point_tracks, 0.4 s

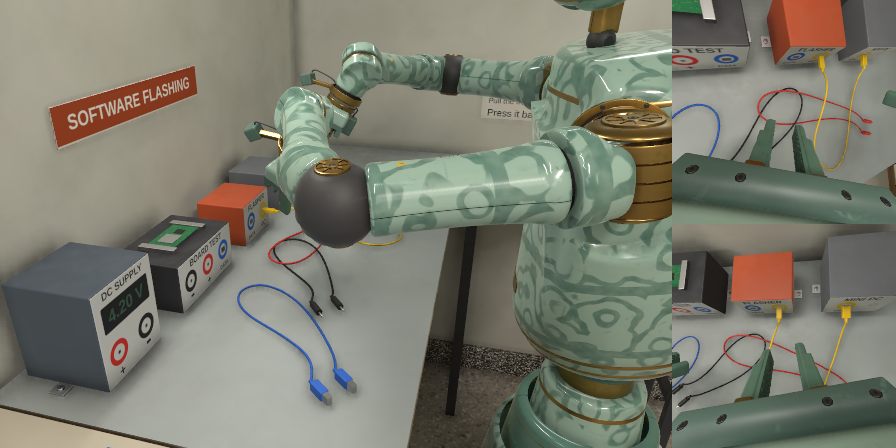R -50 -144 1134, -48 79 38, 5 -41 91, 30. L -82 -40 985, -16 59 79, 60 -57 55, 24. Base. Camera 511, 0 -91 -42
0: (338.9, 105.0, 1.088)
1: (310.3, 158.3, 1.111)
2: (312.4, 151.4, 1.157)
10: (297.0, 155.6, 0.890)
11: (298.0, 194.6, 0.997)
12: (282.4, 207.8, 0.972)
base: (0.000, 0.000, 0.000)

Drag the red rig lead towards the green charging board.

0: (338.8, 105.0, 1.089)
1: (310.2, 158.3, 1.111)
2: (312.3, 151.4, 1.157)
10: (285.4, 176.5, 0.920)
11: (283.8, 221.5, 1.015)
12: (264.6, 229.0, 0.989)
